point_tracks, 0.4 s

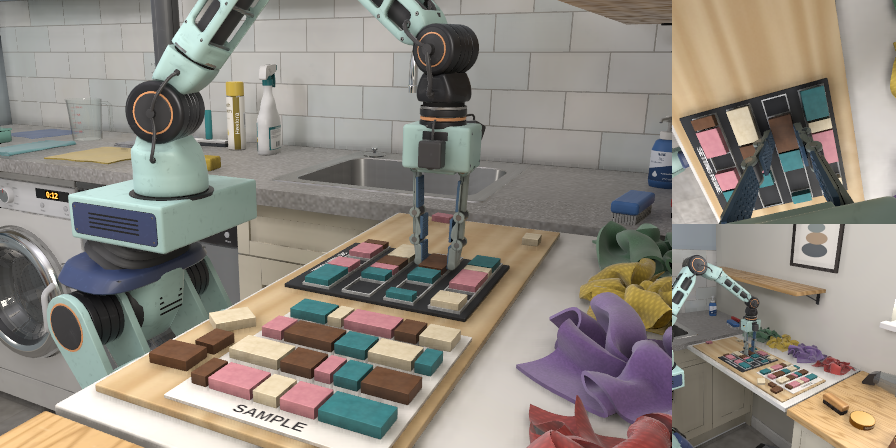R 146 39 928, 0 96 26, 88 12 -45, 35. Base. Camera 325, 0 -96 -26
0: (440.0, 167.7, 0.896)
1: (418.6, 247.3, 0.940)
2: (455.0, 252.6, 0.915)
base: (0.000, 0.000, 0.000)

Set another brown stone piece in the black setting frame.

0: (439.4, 169.4, 0.897)
1: (414.4, 248.3, 0.944)
2: (458.9, 254.8, 0.913)
